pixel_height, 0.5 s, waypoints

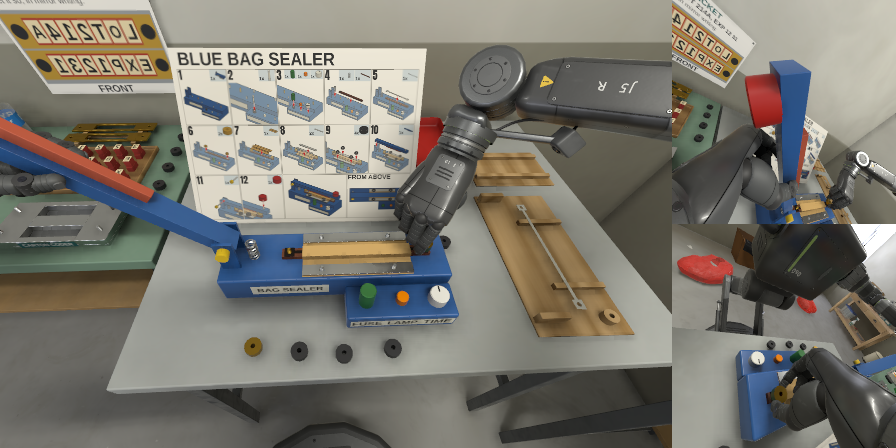R 142 357 264, 0 100 0, -61 0 -79, 9, tips 16 29 124, 15 63 126, 7 43 71, -10 40 63, -21 39 57. L -292 205 247, 98 17 4, 4 0 -100, 16, tips 15 -25 124, 15 -66 126, 6 -45 62, -10 -43 55, -22 -41 51. Base. Head -4 40. Camera 447, 1 77 64, 100 -1 0

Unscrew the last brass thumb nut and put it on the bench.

R425240090501360499491t500510497i502488496m500500495r500500495l500500497 L060165243500500500485t503485496i502516496m500500500r500500500l500500500 B500500500
